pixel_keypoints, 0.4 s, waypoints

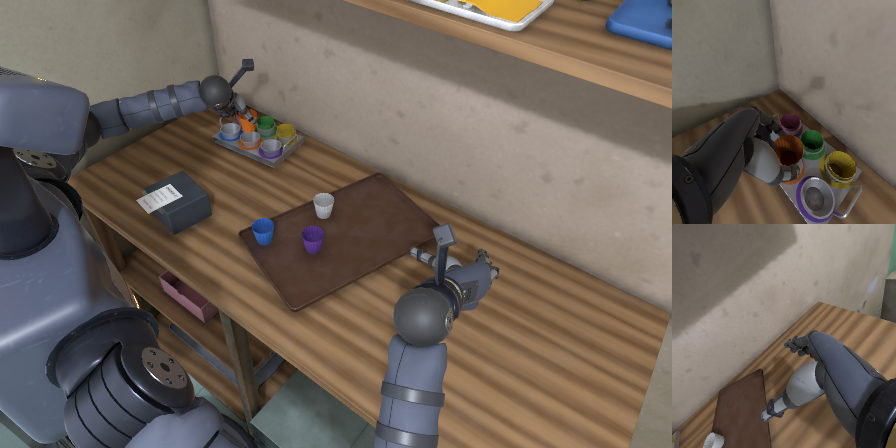R 188 51 793, -13 -30 94, 98 8 16, 96, tips 15 -12 123, 21 106 124, 4 106 125, -13 107 122, -28 104 102. L -250 -306 1328, 41 38 83, 58 59 -56, 31, tips 15 -14 125, 15 -76 126, 6 -43 73, -10 -40 64, -21 -39 58. Base. Camera 863, 3 -70 -71

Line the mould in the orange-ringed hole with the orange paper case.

R642590500578542499644547500 L386313520414356520408346516t500499500i499502500m500500500r500500501l500500501 B500500500
